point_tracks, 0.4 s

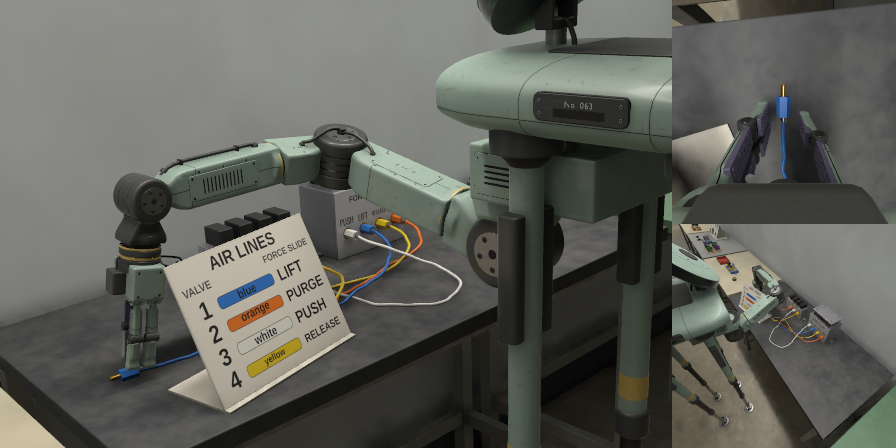R -315 200 1309, -9 98 18, -57 -20 80, 36. Base. Camera 593, -7 -95 -29
0: (137.7, 276.8, 1.287)
1: (140.9, 356.9, 1.287)
2: (127.3, 345.3, 1.331)
base: (0.000, 0.000, 0.000)

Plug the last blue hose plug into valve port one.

0: (137.2, 288.6, 1.291)
1: (140.3, 368.5, 1.290)
2: (126.7, 356.6, 1.335)
